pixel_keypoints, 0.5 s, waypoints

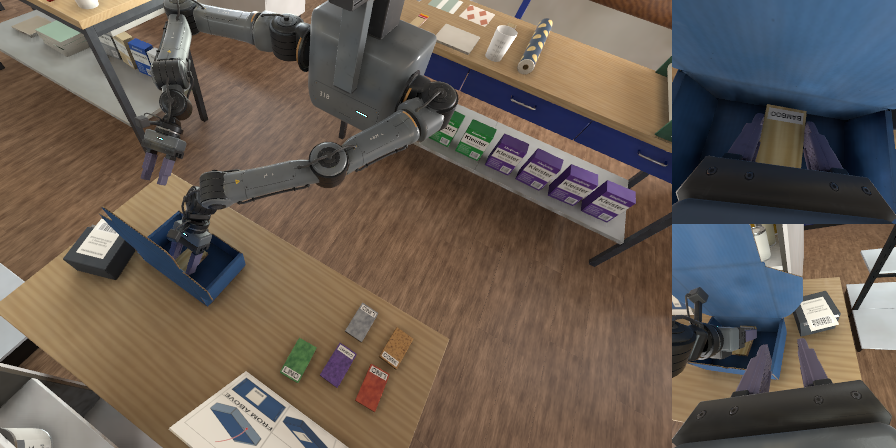R -501 -127 900, -31 95 4, -95 -32 7, 38. L -437 113 929, -42 84 35, -84 -51 21, 55. Base. Camera 944, 12 -53 -84

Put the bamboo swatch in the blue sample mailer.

R331368500 L361514530341555527357573530
